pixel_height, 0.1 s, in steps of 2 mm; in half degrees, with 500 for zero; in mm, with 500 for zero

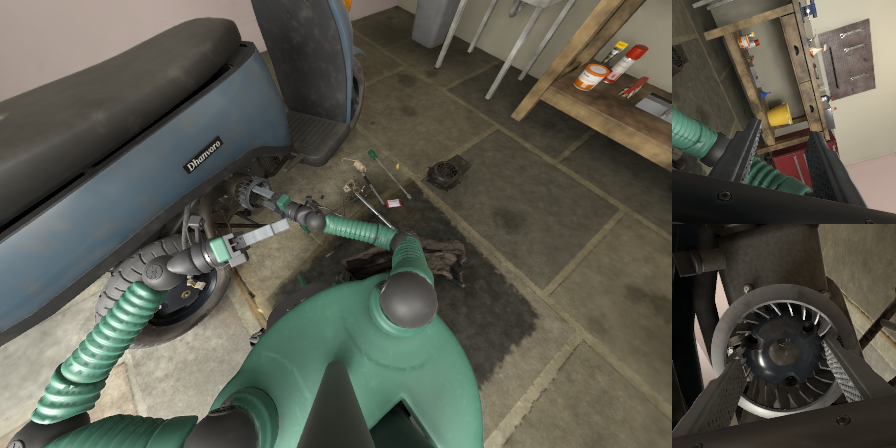R -290 730 499, -86 15 49, 13 99 -7, 78. L -120 460 236, 90 -1 43, 21 -87 -46, 45. Camera 1057, 0 89 46, 100 0 0

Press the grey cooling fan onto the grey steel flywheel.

R258195163500501500503 L283224298500500500500
